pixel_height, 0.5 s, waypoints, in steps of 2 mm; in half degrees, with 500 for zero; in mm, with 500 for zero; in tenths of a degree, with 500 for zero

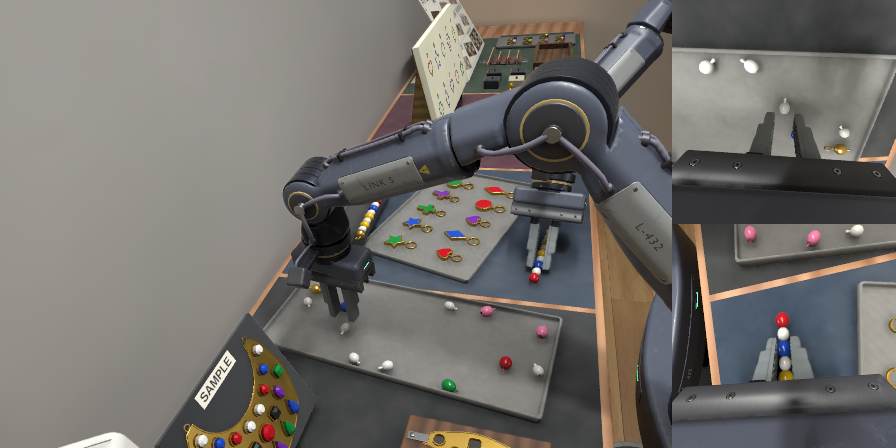R 265 584 733, -27 82 -51, -88 0 47, 15. L -66 554 630, 4 100 6, -87 0 50, 22. Base. Camera 1440, -7 53 84, 99 14 0

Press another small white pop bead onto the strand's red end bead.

R538261428500500500485 L343313439500500501500 B500500500
